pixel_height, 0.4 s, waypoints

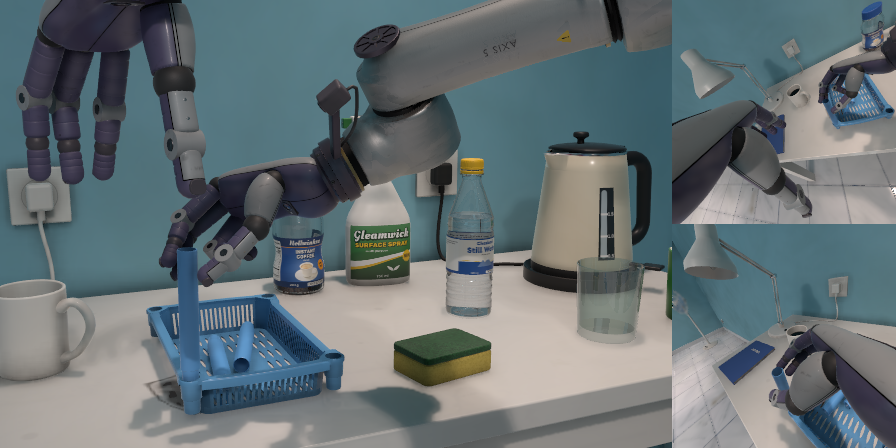R -133 157 648, -52 64 -56, -76 -5 65, 31, tips 16 27 137, 25 75 138, 5 75 138, -11 31 88. L -133 49 469, 0 100 0, 72 0 -69, 106, tips 17 12 136, 28 -115 137, 5 -116 138, -18 -116 134. Camera 310, 0 18 98, 100 1 0

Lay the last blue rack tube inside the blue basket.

R193263152500500500485t500508500i500493500m500492500r500500500 L133167261
